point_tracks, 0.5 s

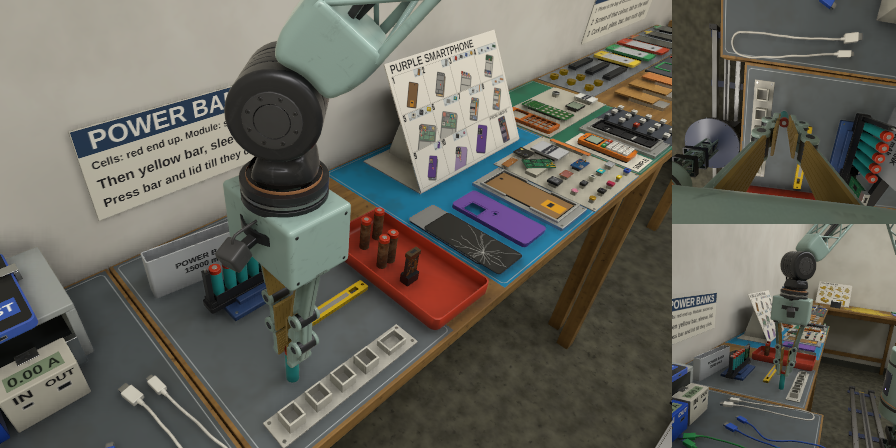R -58 156 646, -3 79 61, -66 -47 58, 16. Camera 597, 3 -79 -61
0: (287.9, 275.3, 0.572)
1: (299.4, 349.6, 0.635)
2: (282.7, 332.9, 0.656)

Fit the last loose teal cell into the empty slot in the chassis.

0: (283.4, 236.7, 0.578)
1: (291.3, 310.5, 0.646)
2: (282.2, 301.9, 0.658)
